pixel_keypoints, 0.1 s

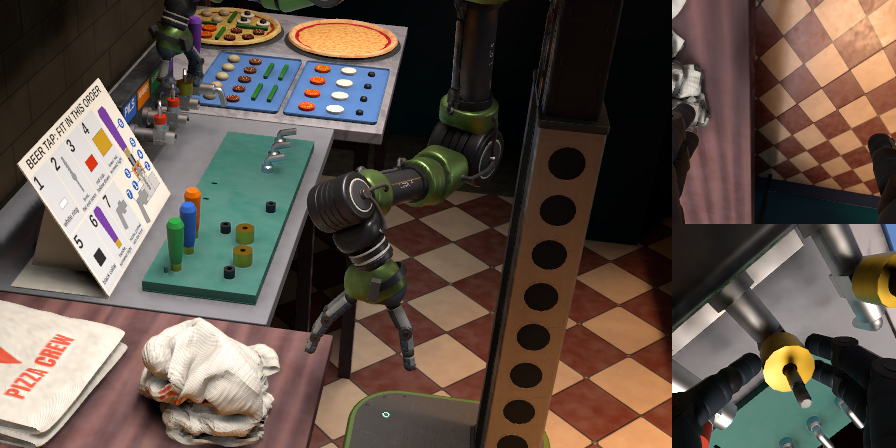R -350 -320 2261, 9 77 64, 64 -53 55, 34, tips 0 -26 144, 12 24 147, -12 26 147. L 37 189 1469, -18 92 35, 98 20 -4, 126, tips 0 75 145, 12 -74 147, -12 -74 147. Base. Camera 994, 6 -87 -50

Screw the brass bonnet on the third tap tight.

R338222500337301499358281501t500493501i500507500m500505500 L539580500572702500476672500 B500500500
